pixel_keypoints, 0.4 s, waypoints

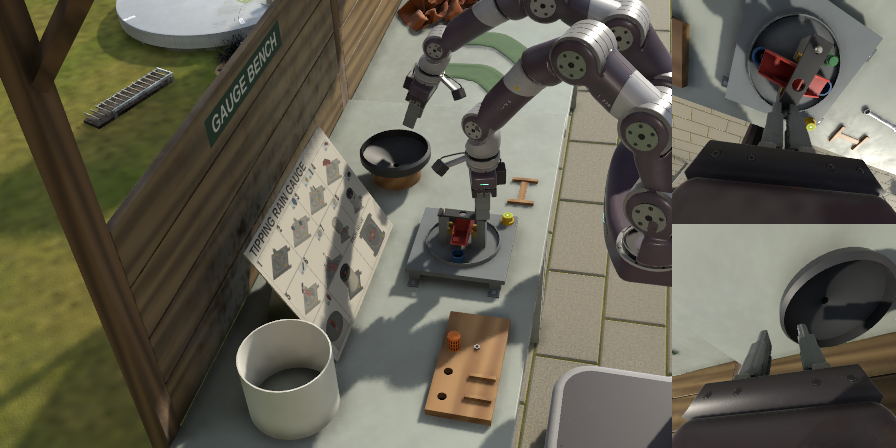R 188 -261 2078, -20 65 73, -43 61 -66, 39. L 306 -27 1784, 11 77 63, 4 -64 77, 10. Base. Camera 1274, -11 -76 -64

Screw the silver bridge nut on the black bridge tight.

R589282500580330500571349500 L644411500644471502645488498 B500499500
